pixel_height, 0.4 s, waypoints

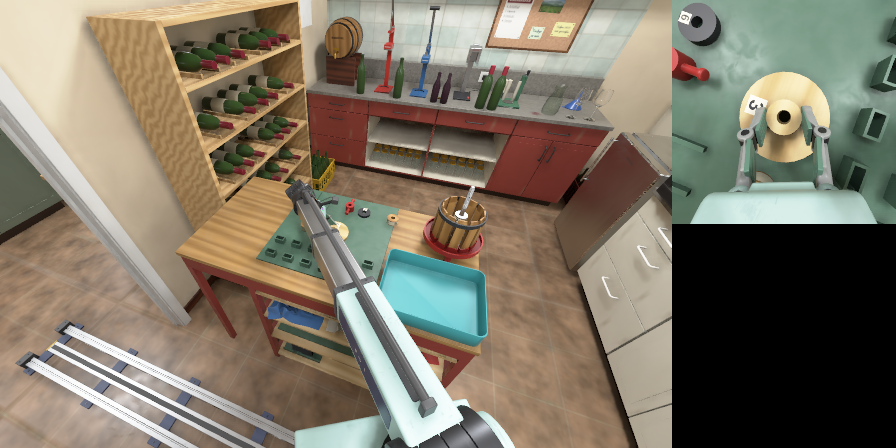R -14 783 802, 55 84 3, 4 0 -100, 43. Base. Camera 828, 0 69 73, 100 0 0

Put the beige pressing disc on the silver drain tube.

R332223070500501500490 B500500500
